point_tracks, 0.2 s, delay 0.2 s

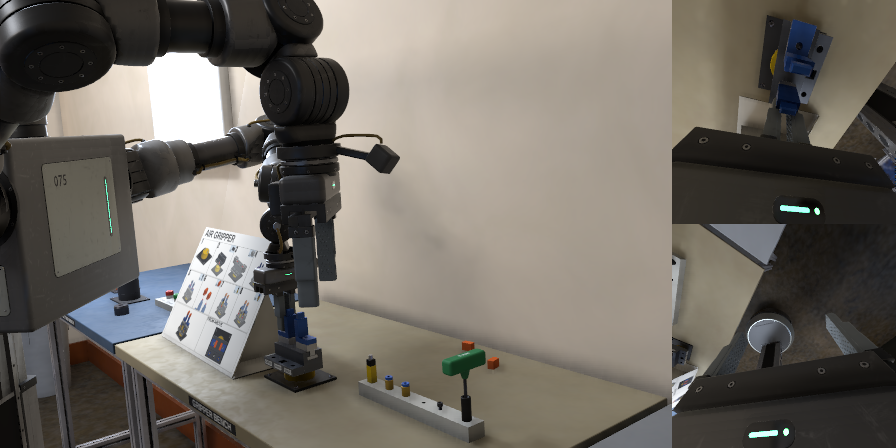R -19 64 773, 7 99 14, -15 15 -98, 110. L -103 204 1435, 6 99 14, -80 13 -58, 9. Base. Camera 500, -7 -99 -14
0: (309.6, 172.8, 0.757)
1: (327.1, 268.6, 0.837)
2: (306.6, 295.5, 0.710)
10: (280.8, 265.1, 1.419)
11: (279.0, 323.9, 1.426)
12: (290.9, 320.9, 1.443)
base: (0.000, 0.000, 0.000)

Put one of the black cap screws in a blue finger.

0: (310.0, 172.8, 0.757)
1: (327.4, 268.6, 0.837)
2: (307.0, 295.5, 0.710)
10: (280.7, 265.1, 1.419)
11: (276.1, 324.6, 1.423)
12: (293.4, 320.3, 1.447)
